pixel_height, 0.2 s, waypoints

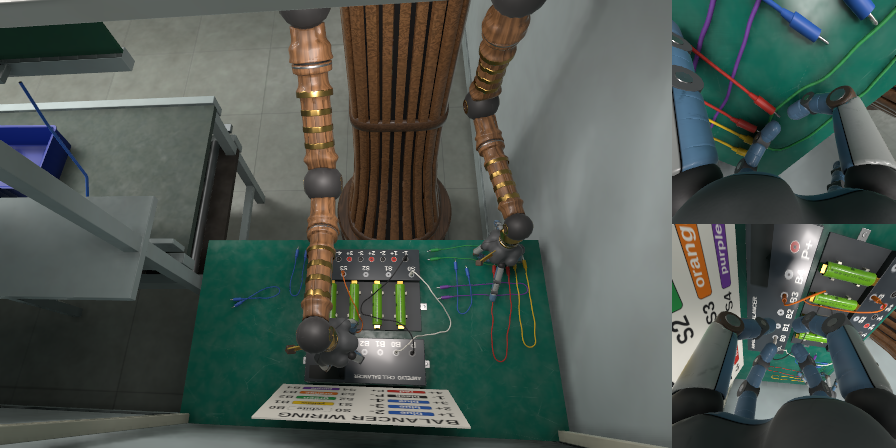R -102 1215 143, 15 99 3, 57 -11 81, 40, tips 0 -30 179, 30 0 179, 0 30 179, -29 0 179. L 418 1465 460, -2 100 -5, -98 0 20, 21, tips 0 20 163, 143 0 160, 1 -20 163, -146 0 157. Base. Camera 1466, -9 92 39, 99 10 0

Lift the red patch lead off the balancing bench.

R343345251500500500499t500501500i499500500m500500500r500500500 L493259000500500500500t500500501i503500497m500500500r500500500 B500500500
